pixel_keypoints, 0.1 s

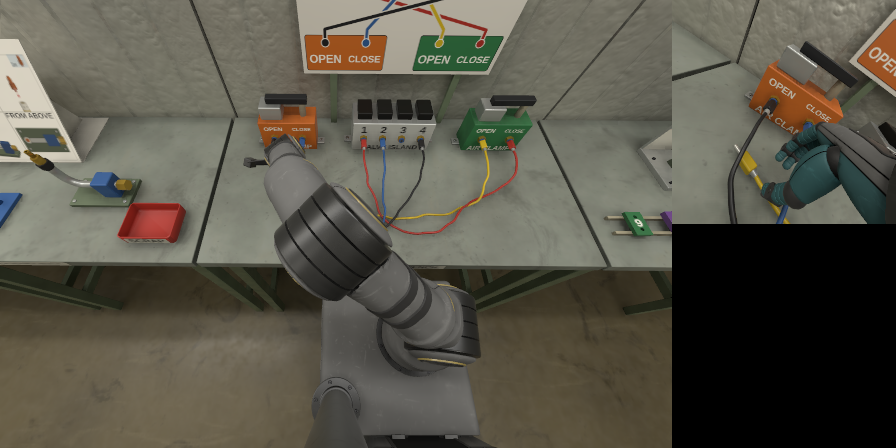R -130 -146 723, -20 43 88, 16 -87 46, 29, tips 13 19 105, 18 60 105, 3 60 105. Base. Head 0 62. Camera 617, 0 -47 -88

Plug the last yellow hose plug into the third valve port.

R446358464442421466448396472t500499500i500500500m500501500 B500500500 E500500
